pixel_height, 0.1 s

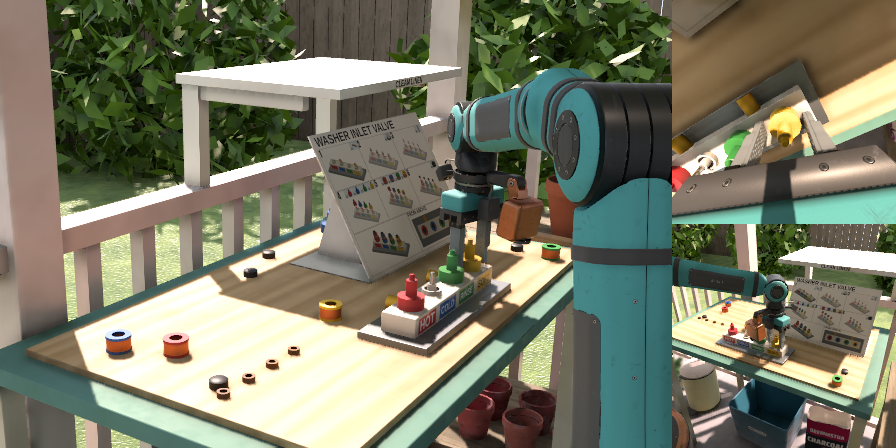R 236 445 1365, 0 100 0, 75 0 66, 52. Base. Camera 517, 1 27 96, 100 -2 0

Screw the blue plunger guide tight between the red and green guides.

R469255077500500500500 B500500500
